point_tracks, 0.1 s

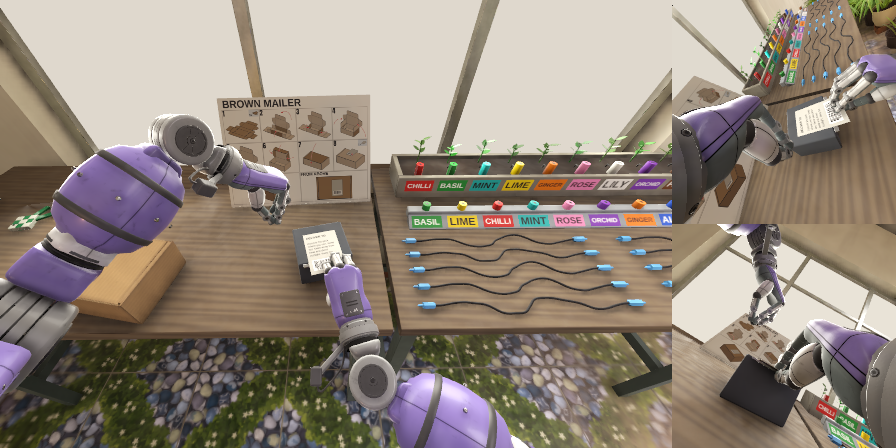R -14 91 546, -21 -24 95, -12 -95 -27, 0, tips 16 39 124, 21 52 125, 4 53 125, -13 50 121. L -125 -13 548, 0 71 70, -85 37 -37, 0, tips 14 -38 124, 21 -48 125, 4 -49 125, -12 -51 122. Base. Head -1 45. Camera 531, 0 -71 -71
0: (342.1, 296.8, 0.433)
1: (328.8, 271.6, 0.549)
2: (327.6, 262.7, 0.543)
3: (0.016, 0.039, 0.124)
4: (0.021, 0.052, 0.125)
5: (0.004, 0.053, 0.125)
6: (-0.013, 0.050, 0.121)
10: (263.6, 166.9, 0.463)
11: (270.1, 218.5, 0.544)
12: (279.1, 215.0, 0.552)
13: (0.014, -0.038, 0.124)
14: (0.021, -0.048, 0.125)
15: (0.004, -0.049, 0.125)
16: (-0.012, -0.051, 0.122)
base: (0.000, 0.000, 0.000)
head: (-0.010, 0.783)

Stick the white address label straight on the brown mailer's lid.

0: (343.5, 298.7, 0.426)
1: (329.7, 273.2, 0.542)
2: (328.5, 264.3, 0.537)
3: (0.017, 0.053, 0.118)
4: (0.020, 0.042, 0.122)
5: (0.004, 0.047, 0.123)
6: (-0.012, 0.047, 0.120)
10: (263.7, 166.8, 0.463)
11: (270.1, 218.4, 0.544)
12: (279.2, 214.9, 0.552)
13: (0.014, -0.041, 0.123)
14: (0.021, -0.049, 0.125)
16: (-0.012, -0.052, 0.122)
